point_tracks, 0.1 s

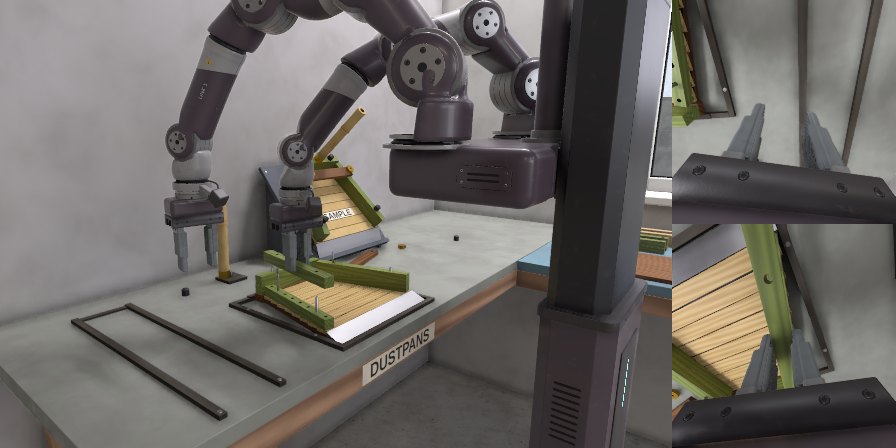R -78 79 946, 0 98 21, -80 13 -58, 21. L -261 71 890, 0 98 21, -82 12 -56, 44. Base. Camera 388, 0 -98 -20
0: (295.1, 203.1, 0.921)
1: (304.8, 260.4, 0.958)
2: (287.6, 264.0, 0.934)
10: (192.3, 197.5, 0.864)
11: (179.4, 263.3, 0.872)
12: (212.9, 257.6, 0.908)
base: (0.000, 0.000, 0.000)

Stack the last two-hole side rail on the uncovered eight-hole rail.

0: (295.0, 207.0, 0.922)
1: (300.4, 265.0, 0.953)
2: (292.0, 266.7, 0.941)
10: (192.4, 197.5, 0.864)
11: (179.5, 263.3, 0.871)
12: (212.9, 257.6, 0.908)
